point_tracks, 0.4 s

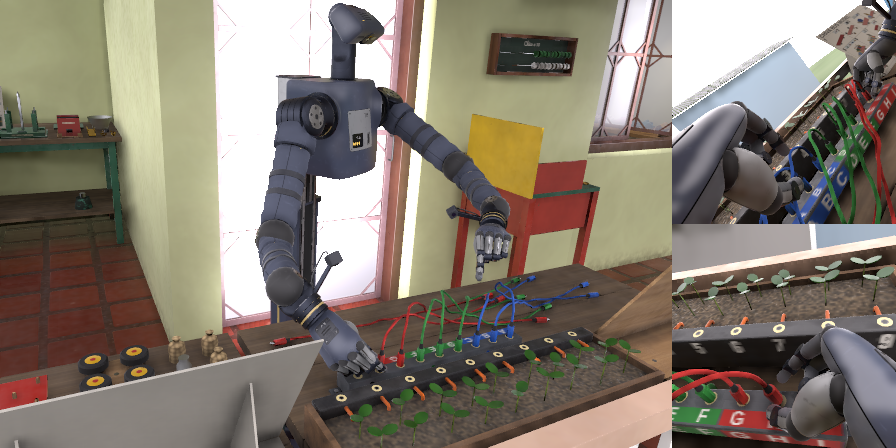R 78 255 986, 68 59 43, 29 32 -90, 15, tips 12 24 124, 16 64 125, 6 44 67, -10 42 58, -22 40 53. L 319 106 1185, -22 92 -32, 21 36 91, 15, tips 15 -26 124, 15 -68 125, 7 -44 74, -10 -40 66, -22 -39 60. Base. Camera 611, 4 -95 -32
0: (332.7, 328.1, 0.934)
1: (373.7, 356.0, 1.001)
2: (380.5, 366.5, 0.970)
3: (0.012, 0.024, 0.124)
4: (0.016, 0.064, 0.125)
5: (0.006, 0.044, 0.067)
6: (-0.010, 0.042, 0.058)
7: (-0.022, 0.040, 0.053)
10: (485.7, 220.9, 1.223)
11: (478.4, 273.0, 1.201)
12: (478.9, 268.5, 1.169)
13: (0.015, -0.026, 0.124)
14: (0.015, -0.068, 0.125)
15: (0.007, -0.044, 0.074)
16: (-0.010, -0.040, 0.066)
17: (-0.022, -0.039, 0.060)
base: (0.000, 0.000, 0.000)

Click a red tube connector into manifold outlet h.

0: (332.5, 328.1, 0.934)
1: (374.1, 356.9, 0.998)
2: (379.8, 365.8, 0.972)
3: (0.015, 0.029, 0.124)
5: (0.006, 0.042, 0.072)
6: (-0.010, 0.042, 0.064)
7: (-0.021, 0.040, 0.058)
10: (485.7, 221.1, 1.223)
11: (478.4, 273.2, 1.201)
12: (478.9, 268.7, 1.169)
15: (0.006, -0.044, 0.074)
16: (-0.010, -0.039, 0.066)
17: (-0.021, -0.039, 0.060)
